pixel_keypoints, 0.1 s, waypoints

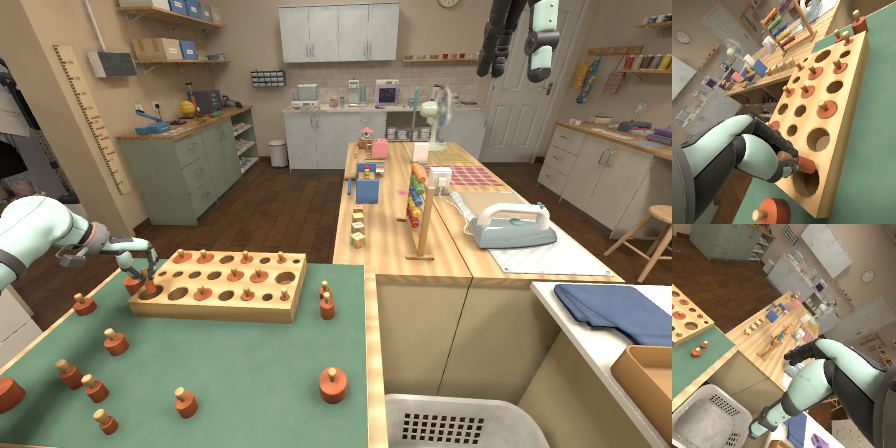R 147 -134 233, 3 86 50, 13 -50 86, 81, tips 13 -10 103, 18 89 104, 3 90 105. L -416 112 604, 3 87 49, -58 41 -70, 1, tips 13 -30 104, 20 -44 106, 5 -44 106. Base. Head 7 20. Camera 512, -2 -86 -50

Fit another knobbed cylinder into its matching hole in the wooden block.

R728070502702263499651262500 L295483572313554570318549563t500494498i499503499m500503499 B500499500 E499500
